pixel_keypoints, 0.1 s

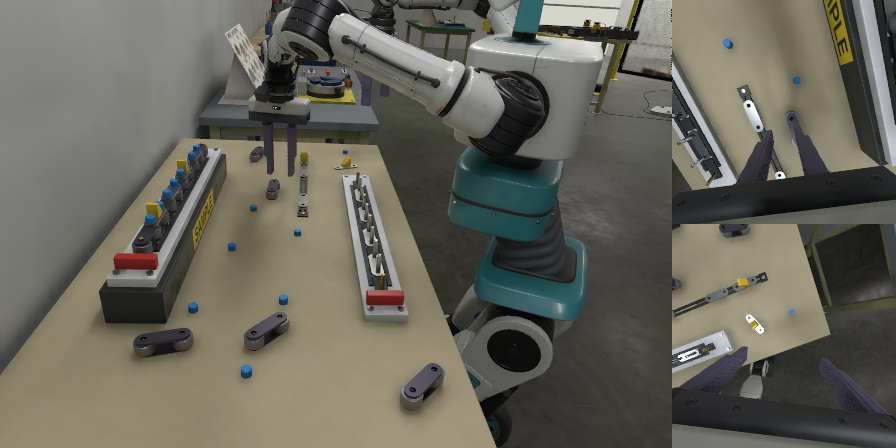R 110 -354 1322, -5 88 46, 44 -40 81, 128. L -129 -128 1114, -4 87 49, -99 -11 12, 38. Base. Camera 479, 5 -89 -46

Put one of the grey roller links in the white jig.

R542241500528316500548302500 L436350519424423512449425519 B500500500
